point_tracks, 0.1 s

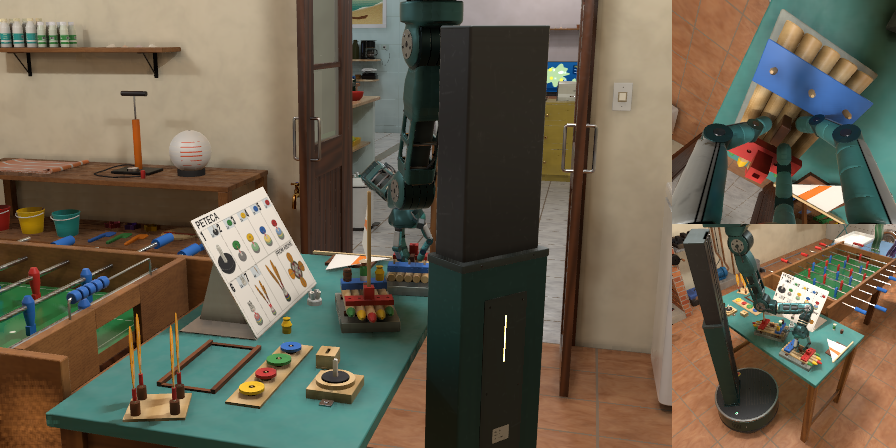R 201 88 2158, 12 94 32, -98 5 22, 33, tips 0 -25 153, 22 12 153, -21 12 153. Base. Camera 668, -1 -97 -23
0: (405.4, 213.6, 2.120)
1: (419.2, 255.1, 2.152)
2: (399.6, 255.9, 2.164)
3: (0.000, -0.025, 0.153)
4: (0.022, 0.012, 0.153)
5: (-0.021, 0.012, 0.153)
base: (0.000, 0.000, 0.000)

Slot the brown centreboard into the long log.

0: (405.7, 211.9, 2.118)
1: (419.7, 253.4, 2.150)
2: (399.7, 254.2, 2.162)
4: (0.023, 0.013, 0.153)
5: (-0.021, 0.012, 0.152)
